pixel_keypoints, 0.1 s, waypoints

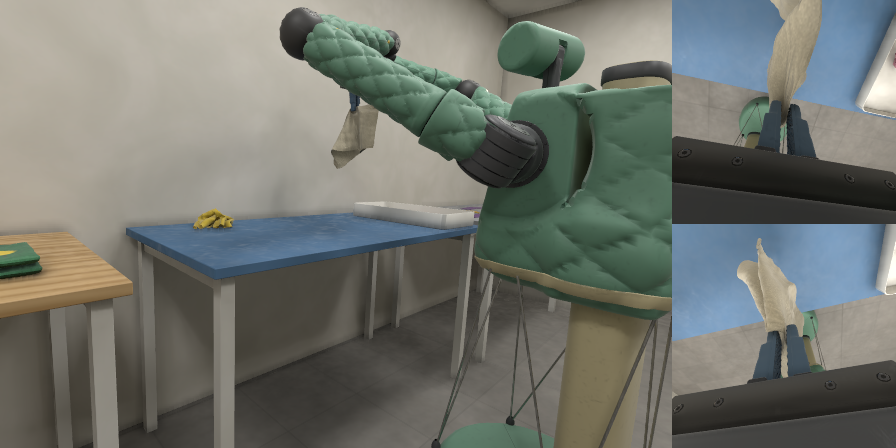R 74 -449 1466, 5 100 5, 72 -7 69, 8. L 157 -434 1380, -12 97 23, 72 -7 69, 9. Base. Camera 1040, 4 -99 -14

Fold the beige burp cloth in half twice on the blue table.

R514278501512324499519327504 L544270501540322498537321504 B500501501
